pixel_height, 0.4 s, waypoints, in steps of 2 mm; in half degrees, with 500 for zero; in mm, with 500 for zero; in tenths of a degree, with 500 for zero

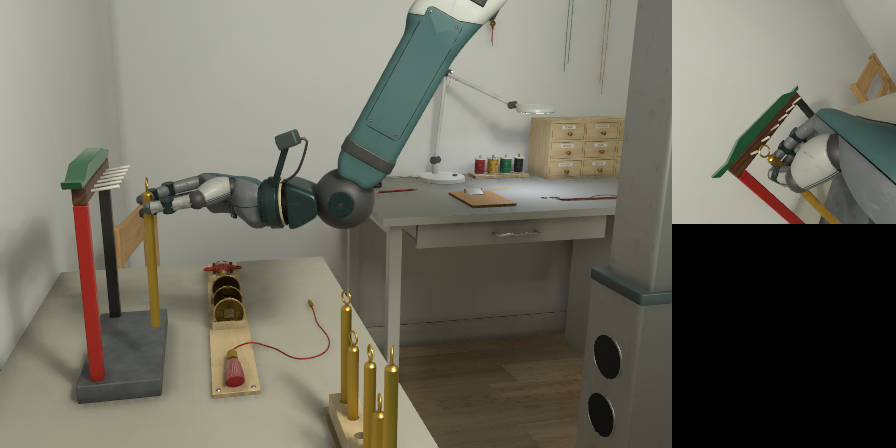R -226 182 800, -86 10 -50, -50 0 87, 8, tips 15 36 124, 21 58 125, 4 59 125. Base. Camera 1217, 0 25 97, 100 0 0

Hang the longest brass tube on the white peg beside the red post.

R144204517501500500492t500507498i500495498m500496498 B500500500
